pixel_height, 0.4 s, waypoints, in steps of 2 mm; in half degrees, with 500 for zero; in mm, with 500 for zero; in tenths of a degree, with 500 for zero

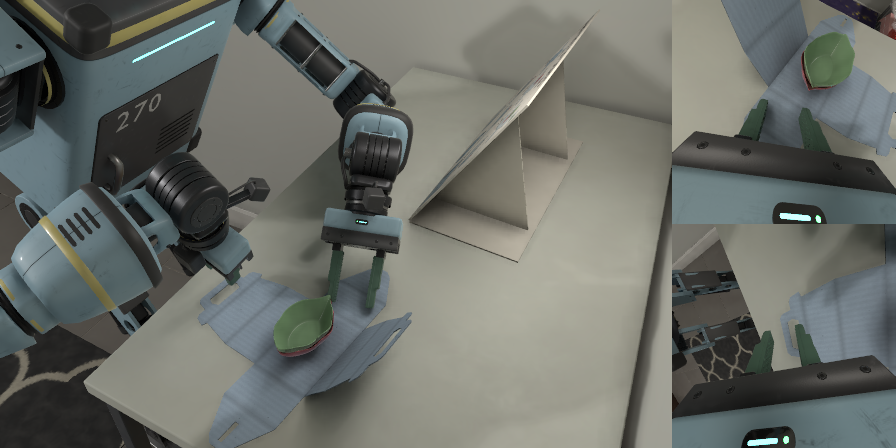R -167 578 593, 1 93 37, 78 22 -58, 31. L 21 606 563, -17 67 -72, -97 0 24, 45. Base. Camera 1443, 0 64 77, 100 0 0

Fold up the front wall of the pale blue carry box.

R219271426486500480500 L350296418 B500500500
